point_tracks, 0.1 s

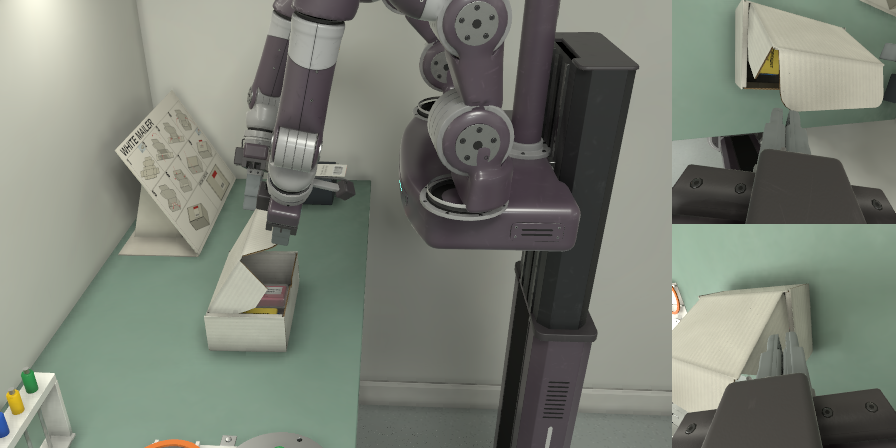R -177 -40 1381, -14 99 1, 0 -1 100, 6. L -92 18 1115, -16 57 80, 12 -80 59, 5. Base. Camera 1650, -2 -88 -48
0: (258.0, 146.6, 1.379)
1: (249.2, 203.6, 1.368)
2: (250.8, 203.8, 1.394)
10: (287.6, 190.2, 1.018)
11: (281.5, 227.8, 1.122)
12: (279.0, 239.8, 1.107)
base: (0.000, 0.000, 0.000)

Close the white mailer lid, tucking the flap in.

0: (232.1, 151.5, 1.366)
1: (229.9, 209.8, 1.363)
2: (232.1, 209.4, 1.384)
10: (281.3, 171.0, 1.069)
11: (281.9, 213.7, 1.168)
12: (280.4, 222.5, 1.155)
